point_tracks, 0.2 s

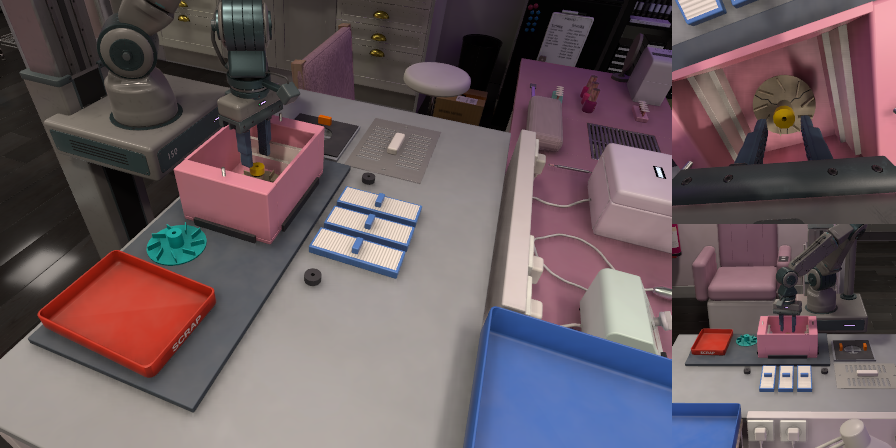R -146 -127 800, -4 75 66, -54 53 -65, 38. Base. Camera 1399, 5 -76 -65
0: (249.3, 90.3, 0.722)
1: (265.1, 146.3, 0.819)
2: (244.1, 160.1, 0.782)
base: (0.000, 0.000, 0.000)

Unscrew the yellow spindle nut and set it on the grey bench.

0: (250.3, 100.6, 0.734)
1: (265.6, 154.7, 0.831)
2: (245.0, 168.6, 0.793)
